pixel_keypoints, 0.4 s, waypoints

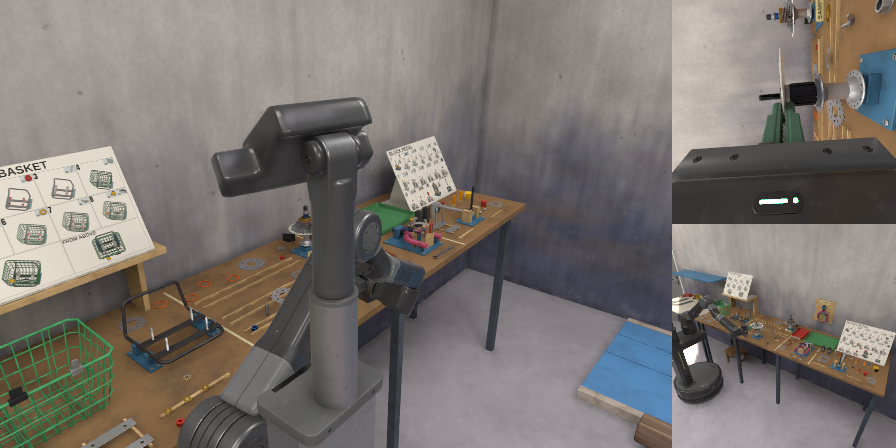R 31 131 1455, -61 -28 74, 2 93 37, 3. Base. Camera 812, -1 -93 -38

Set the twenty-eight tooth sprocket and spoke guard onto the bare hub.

R537593503509567504509573502 B500500500
